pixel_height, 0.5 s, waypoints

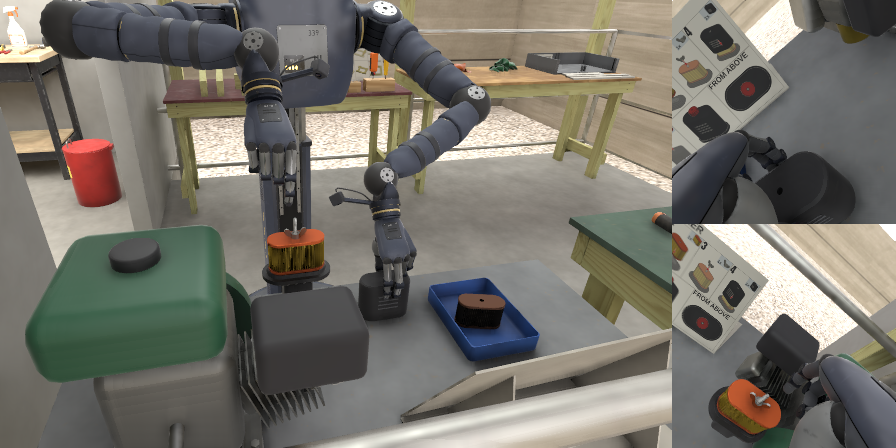R -81 293 658, 1 100 -1, 28 -1 -96, 43, tips 16 8 125, 15 89 125, 7 43 74, -10 40 66, -21 39 60. L 114 557 757, 1 100 0, -24 0 97, 52, tips 15 -13 125, 24 -81 125, 7 -81 125, -10 -40 61, -21 -39 55. Base. Camera 633, 1 48 88, 100 -2 0

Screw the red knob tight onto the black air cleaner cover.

R257195285501494500503t500497500i500500500m500500500r500500499l499500499 L388239184500501500487t501490499i499506500m500506499r500499496l500499496 B500500500
